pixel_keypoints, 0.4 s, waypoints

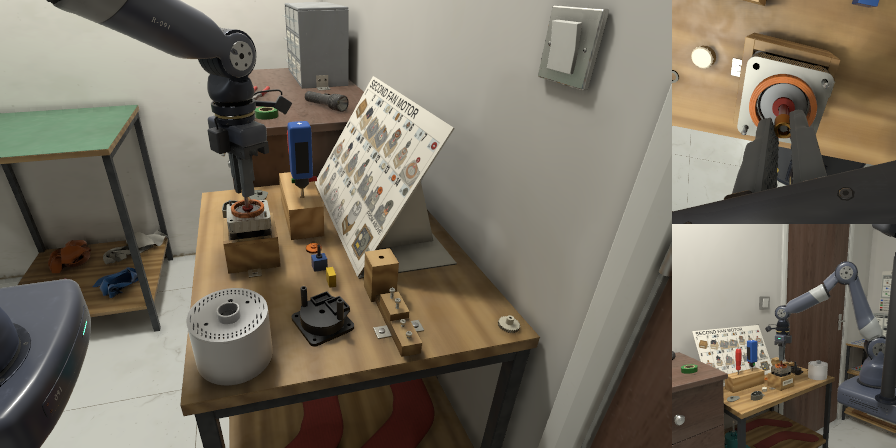R -163 -65 760, 1 87 50, 68 36 -64, 13. Base. Camera 468, -1 -87 -50

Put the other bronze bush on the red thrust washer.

R400355508406450502412456513 B500500500
